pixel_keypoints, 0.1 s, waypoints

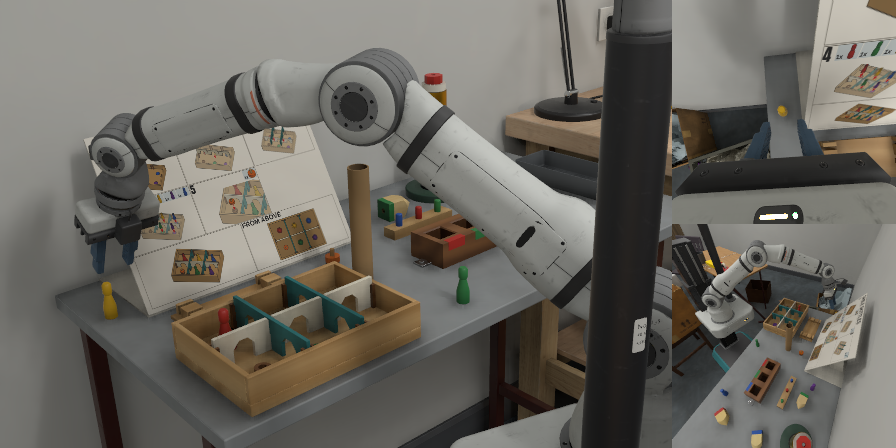R -339 54 1322, -23 72 66, 79 -26 56, 38. Camera 641, -5 -92 -38

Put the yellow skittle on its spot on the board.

R280467506257561506291545506
